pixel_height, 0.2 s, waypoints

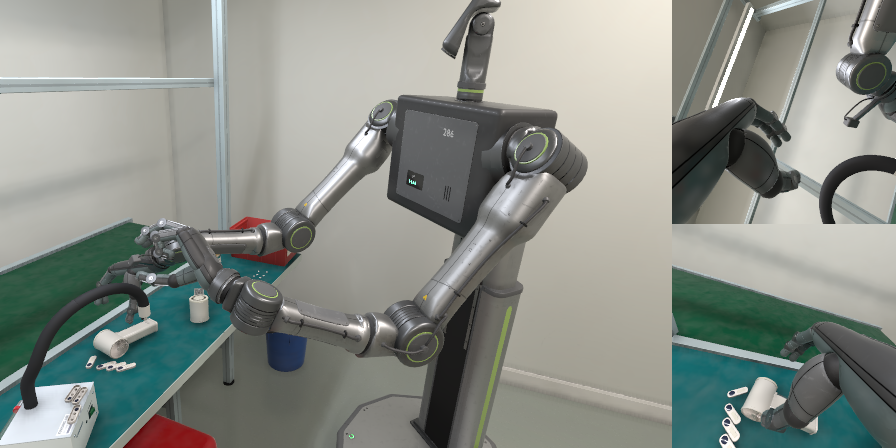R -519 607 923, -26 94 -22, -86 -12 49, 92, tips 18 1 148, 28 110 149, 7 111 149, -12 48 79, -25 46 71. L -337 362 722, -98 18 2, 13 77 -63, 48, tips 18 -23 148, 28 -89 149, 7 -89 149, -12 -48 79, -26 -47 71. Camera 731, 2 35 94, 100 -7 0

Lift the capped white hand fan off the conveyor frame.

R116314103500500500499i500500500m500500500r500500500l500500499 L145268348500500500501t500501500i500500500m500500500r500500500l501500500
